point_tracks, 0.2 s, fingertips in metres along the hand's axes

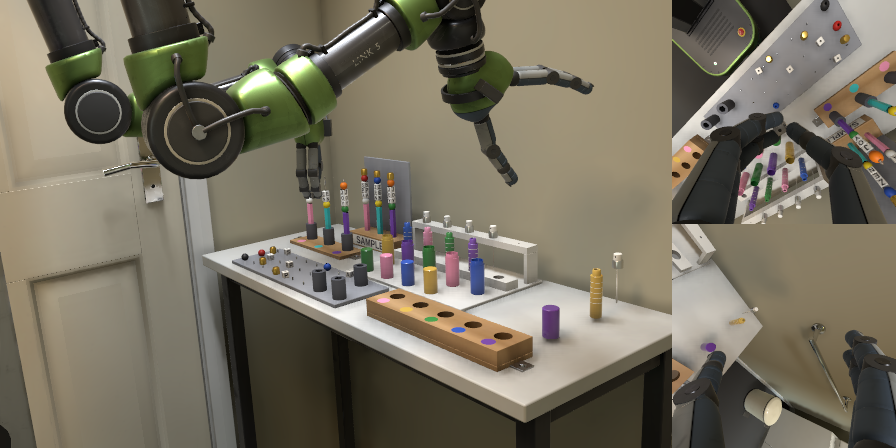R 274 -124 923, 81 45 38, 55 -80 -25, 126, tips 0 -75 146, 12 74 147, -12 74 147. L -43 -67 1343, 5 97 22, 19 -22 96, 4, tips 0 11 145, 12 -9 147, -12 -11 147. Base. Camera 416, -7 -97 -24
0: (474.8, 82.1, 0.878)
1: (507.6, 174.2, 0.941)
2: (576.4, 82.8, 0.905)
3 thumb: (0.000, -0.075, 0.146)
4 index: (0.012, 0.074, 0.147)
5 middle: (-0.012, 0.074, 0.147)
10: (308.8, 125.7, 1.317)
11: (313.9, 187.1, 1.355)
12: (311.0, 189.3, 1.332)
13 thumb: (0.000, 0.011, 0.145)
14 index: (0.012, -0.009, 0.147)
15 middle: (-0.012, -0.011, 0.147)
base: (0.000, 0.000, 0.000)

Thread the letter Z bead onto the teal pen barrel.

0: (474.9, 82.2, 0.878)
1: (507.8, 174.2, 0.941)
2: (576.5, 82.8, 0.905)
10: (313.4, 109.2, 1.377)
11: (316.7, 168.8, 1.411)
12: (315.2, 170.1, 1.392)
13 thumb: (0.000, 0.007, 0.144)
14 index: (0.012, -0.006, 0.145)
15 middle: (-0.012, -0.007, 0.145)
